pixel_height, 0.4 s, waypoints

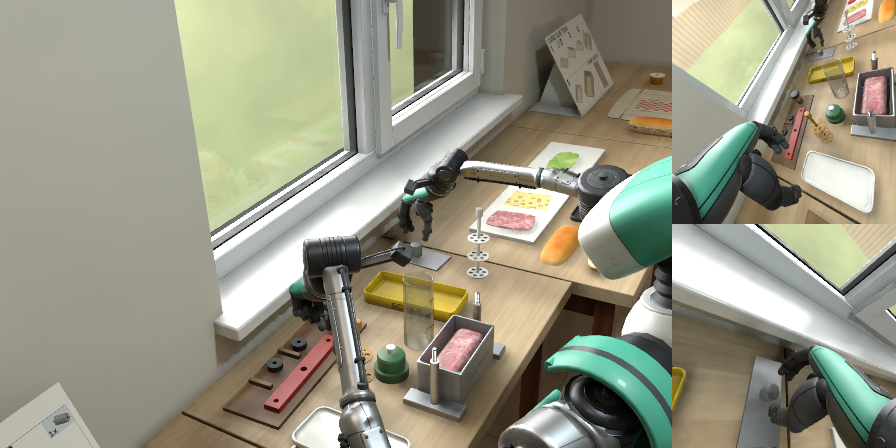R 141 825 1546, 0 100 -1, -56 1 83, 44, tips 15 18 124, 24 76 125, 6 76 125, -10 40 66, -21 39 59. L -45 661 922, 0 100 -1, 25 -1 -97, 55, tips 15 -12 124, 24 -82 126, 7 -81 125, -10 -40 66, -21 -39 59. Base. Camera 897, -3 46 89, 100 6 0

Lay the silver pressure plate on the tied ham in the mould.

R417248031500499500499t500500500i500499500l500500500 L332333236500500500499t500500500i500500500r500500500l500500500 B500500500
